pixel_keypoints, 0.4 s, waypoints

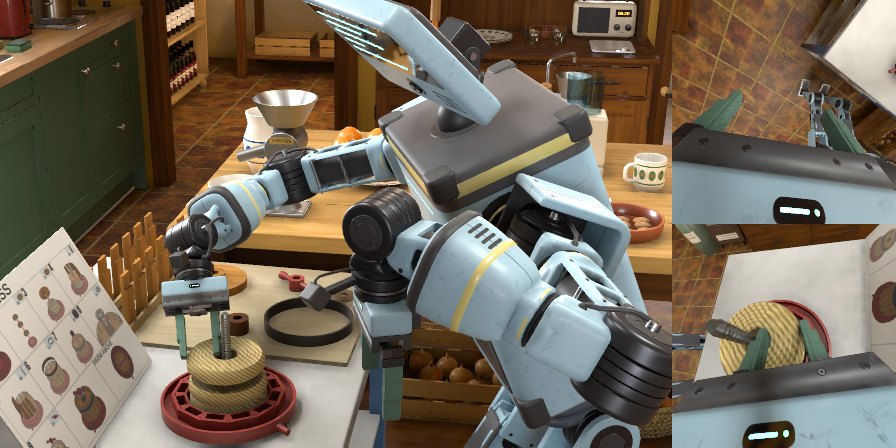R -228 211 1729, 13 90 -42, -99 10 -9, 44. L 54 193 1244, 1 93 37, -17 -36 92, 110. Base. Camera 944, 0 -93 -37

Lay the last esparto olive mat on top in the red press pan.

R360601504382698504349703505 L544602500 B500500500
